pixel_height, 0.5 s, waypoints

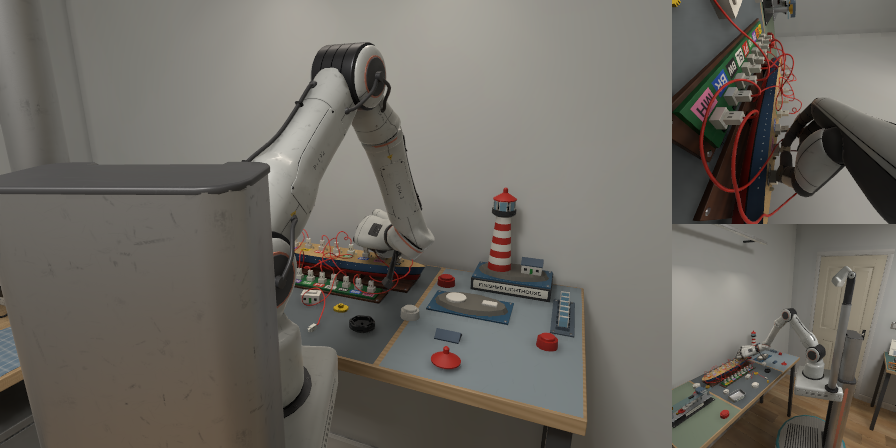R 123 458 1238, 32 58 75, -81 -25 54, 0, tips 20 54 153, 26 79 156, 9 64 89, -14 61 79, -31 60 72. Base. Camera 534, -1 29 96, 100 2 0

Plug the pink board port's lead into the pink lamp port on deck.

R382255064500500500500t509524487i505476485m500500500r500500500l501500500 B500500500
